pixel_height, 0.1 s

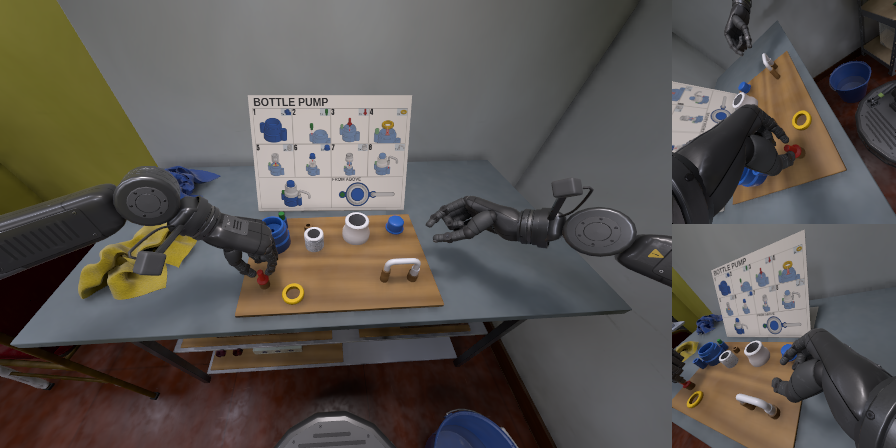R 206 349 327, -82 57 -4, -5 0 100, 13, tips 15 27 124, 15 67 126, 7 44 74, -10 40 66, -21 39 60. L -148 399 260, 0 100 0, -98 0 -18, 6, tips 15 -31 124, 16 -62 126, 6 -43 74, -10 -40 66, -21 -39 60. Base. Head -3 37. Camera 463, 0 71 70, 100 -1 0

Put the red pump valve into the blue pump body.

R435229115500500500499t500500500i500500500m500500500r500500499l500500500 L259270062500500500494t500496500i500506500m500500500r500500500l500500500 B500500500 E499500
